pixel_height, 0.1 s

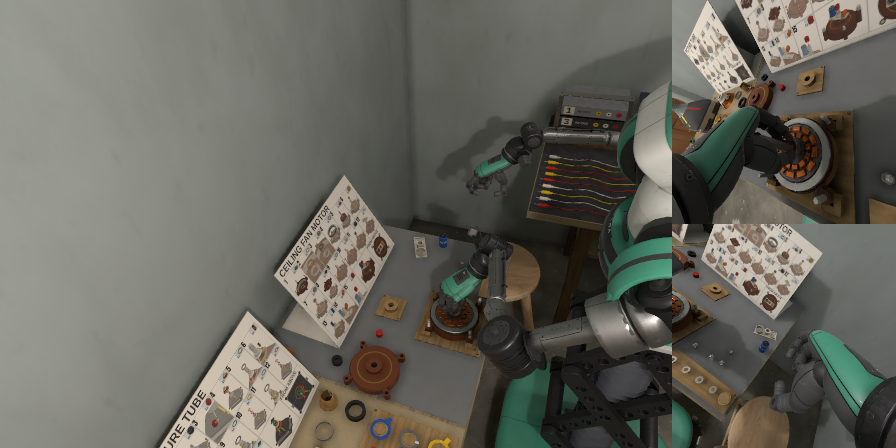R 311 1048 1126, -4 99 -17, -97 0 23, 24, tips 16 20 107, 16 74 108, 6 44 74, -10 40 66, -22 39 60. L 171 1158 824, 2 100 -8, 98 -1 21, 12, tips 16 -34 124, 24 -61 125, 7 -60 126, -10 -40 66, -21 -39 60. Base. Camera 1235, -9 70 71, 99 13 0

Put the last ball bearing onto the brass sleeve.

R485196187500500500501t500500500i500500500m500500500r500500500l501500500 L453301088500500498517t504507499i500487499m500482502r500500499l500500500 B500500500
